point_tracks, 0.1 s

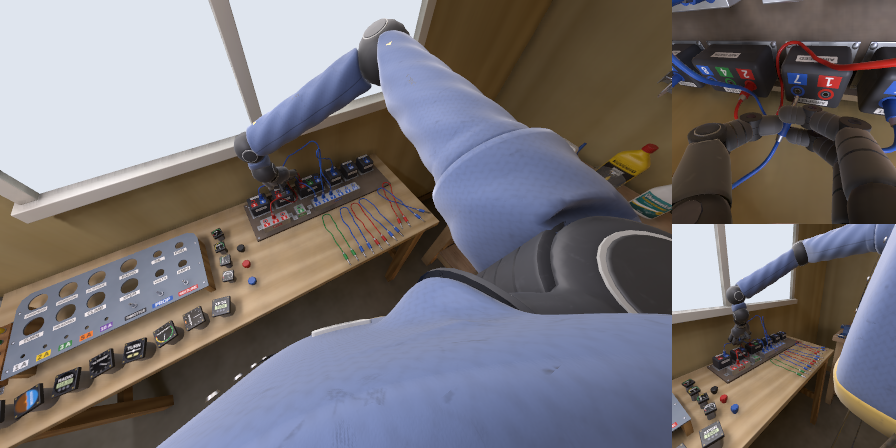R -234 -195 1005, 2 -7 100, -92 39 4, 0, tips 0 -13 159, 15 3 157, -15 13 161. Base. Head -24 57. Camera 863, 0 -55 -84
0: (275.4, 175.9, 0.886)
1: (284.9, 178.7, 1.005)
2: (280.9, 180.4, 1.006)
3: (0.000, -0.013, 0.159)
4: (0.015, 0.003, 0.157)
5: (-0.015, 0.013, 0.161)
base: (0.000, 0.000, 0.000)
head: (-0.411, 0.988)

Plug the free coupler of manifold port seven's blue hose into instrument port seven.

0: (275.6, 176.0, 0.887)
1: (285.1, 178.7, 1.006)
2: (281.0, 180.5, 1.007)
3: (0.000, -0.006, 0.155)
5: (-0.015, 0.004, 0.158)
head: (-0.409, 0.987)
